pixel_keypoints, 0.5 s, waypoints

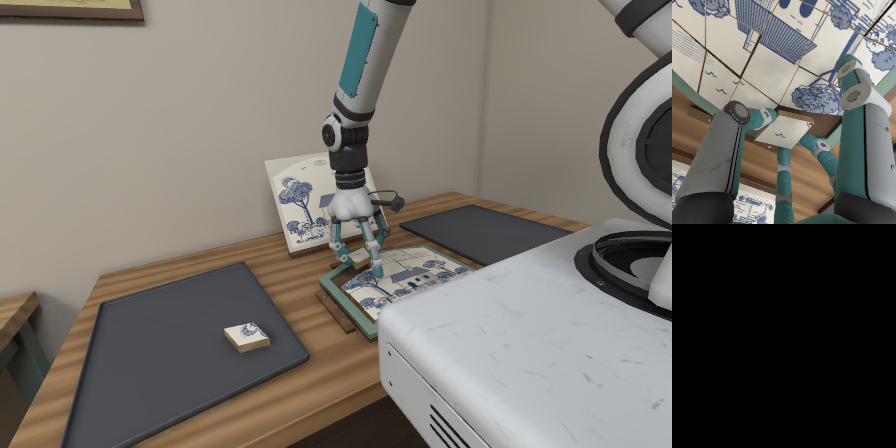R 48 63 669, 12 93 33, -99 12 2, 41, tips 0 -29 147, 90 -29 145, 17 23 147, -17 23 146, -90 -29 145. Base. Camera 341, -9 -94 -34

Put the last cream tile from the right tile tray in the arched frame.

R516466502531543503510547503t500506498i500500500m496494498r504495498l500500500 B500500500
